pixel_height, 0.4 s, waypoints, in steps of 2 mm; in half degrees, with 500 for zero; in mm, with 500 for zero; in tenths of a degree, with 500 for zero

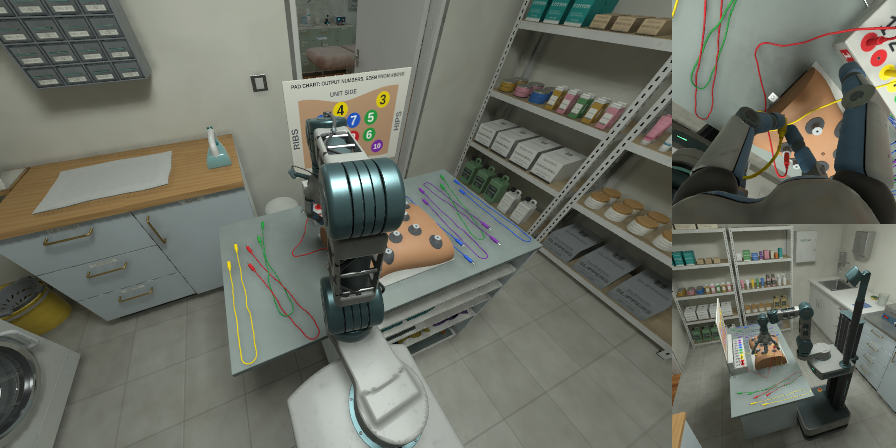R -30 505 521, 0 100 0, 93 0 36, 4, tips 0 -11 156, 98 0 156, 0 12 157, -97 0 156. Base. Camera 1570, 0 71 70, 100 0 0

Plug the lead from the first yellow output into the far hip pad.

R359200540500558500496t500519488i500500500m500470480r500500500 B500500500
